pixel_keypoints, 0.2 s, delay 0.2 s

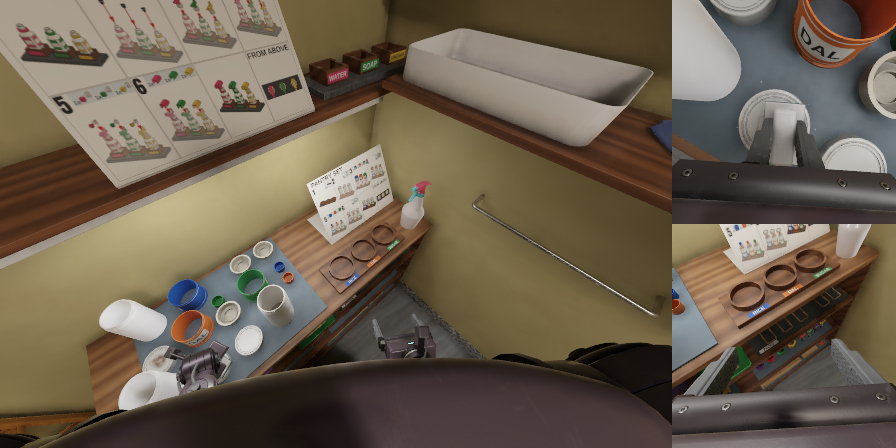R 167 277 633, -10 -24 97, 99 -10 8, 104. L -379 427 690, -32 46 83, 38 -74 56, 23. Base. Head -7 53. Camera 1648, 0 -61 -80

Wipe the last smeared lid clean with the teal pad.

R576696500536649500579640500 L364711499375699495367716503 B500500500
